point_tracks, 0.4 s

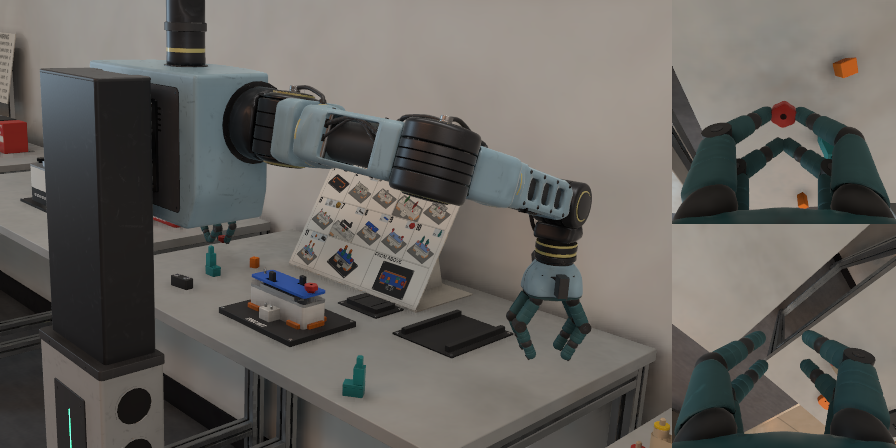R 313 182 1243, -4 97 25, 100 3 5, 37, tips 18 -27 131, 19 27 131, -19 27 131, -19 -26 131. L -290 34 2016, -3 97 25, 60 22 -77, 19, tips 19 17 130, 19 -18 130, -19 -6 126, -19 5 126. Base. Camera 1422, 4 -97 -25
0: (552.7, 268.1, 1.214)
1: (525.4, 344.2, 1.242)
2: (562.7, 345.0, 1.245)
3: (0.018, -0.027, 0.131)
4: (0.019, 0.027, 0.131)
5: (-0.019, 0.027, 0.131)
6: (-0.019, -0.026, 0.131)
10: (215.6, 188.6, 1.986)
11: (219.7, 238.8, 2.001)
12: (211.9, 235.0, 2.031)
13: (0.019, 0.017, 0.130)
14: (0.019, -0.018, 0.130)
15: (-0.019, -0.006, 0.126)
16: (-0.019, 0.005, 0.126)
base: (0.000, 0.000, 0.000)

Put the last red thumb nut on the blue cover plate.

0: (553.0, 268.3, 1.214)
1: (525.6, 344.3, 1.242)
2: (563.0, 345.2, 1.245)
6: (-0.019, -0.027, 0.131)
10: (239.5, 183.9, 1.872)
11: (242.3, 236.4, 1.893)
12: (236.1, 234.1, 1.911)
13: (0.019, -0.003, 0.122)
14: (0.019, 0.013, 0.115)
15: (-0.019, 0.011, 0.117)
16: (-0.019, -0.012, 0.116)
